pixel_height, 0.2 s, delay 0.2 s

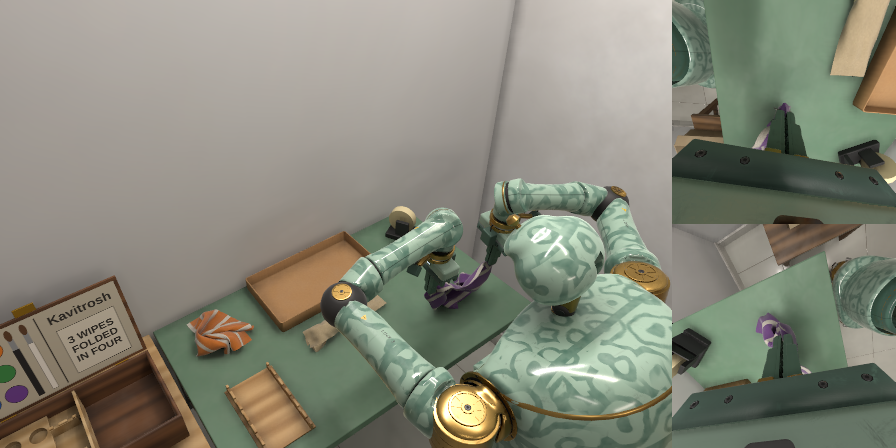R 360 946 993, -6 99 8, 43 10 -89, 2. L 196 963 915, -5 99 9, -49 -10 87, 2. Base. Camera 1087, -2 64 77, 100 4 0

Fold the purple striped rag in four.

R487244189507489504498 L427274182507493504498 B500500500
